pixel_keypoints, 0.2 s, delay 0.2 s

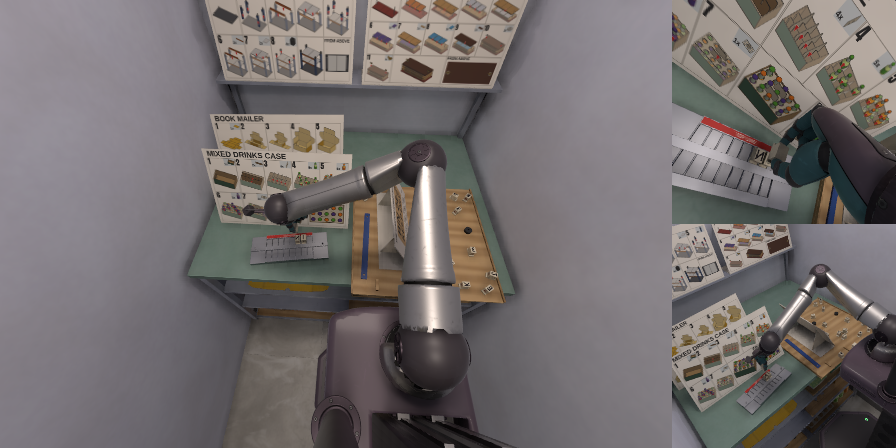R -146 8 849, 3 64 76, 5 -77 64, 9, tips 15 31 124, 15 64 125, 7 45 63, -10 43 56, -22 42 51. Base. Head 3 57. Camera 843, 0 -54 -84

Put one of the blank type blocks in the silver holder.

R446478548453515547453509539t502518494i503483494m500499500r500500500l501499501 B500500500
